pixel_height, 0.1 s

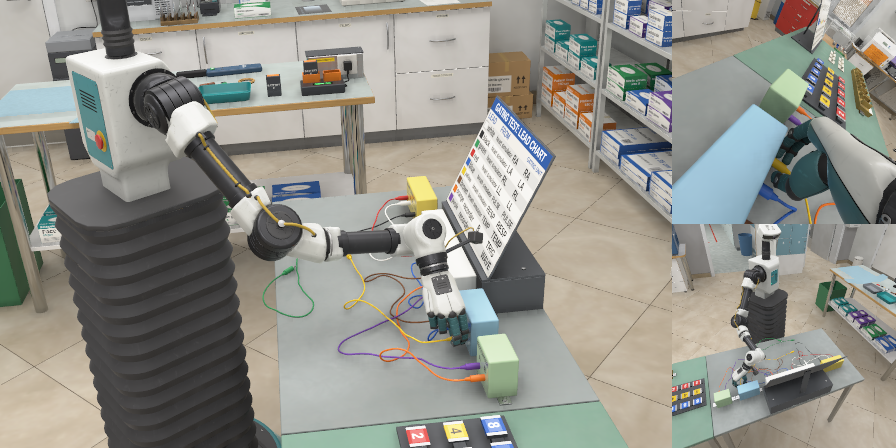R 193 930 1341, 10 99 1, 16 0 -99, 15, tips 14 30 125, 24 62 125, 7 59 125, -10 43 56, -22 42 51. Base. Camera 969, -3 44 90, 100 6 0

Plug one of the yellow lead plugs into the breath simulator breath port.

R451335037501506498501t500500500i500499500m500502500r500499502l501499501 B500500500
